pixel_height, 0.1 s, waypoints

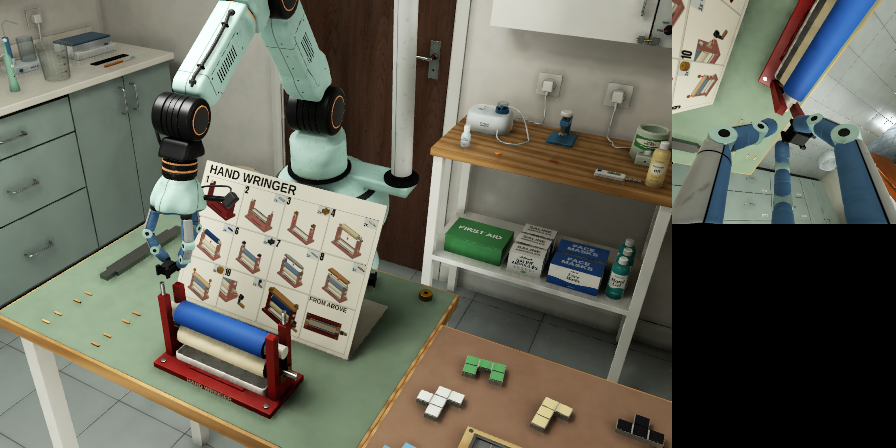R -276 610 945, -11 98 -17, -44 -20 -87, 23, tips 0 -17 145, 19 9 146, -19 8 146. Base. Camera 816, 1 50 87, 100 -1 0

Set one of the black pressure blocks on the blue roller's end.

R177262191499499501486t500499500i495499498m505499498 B500500500
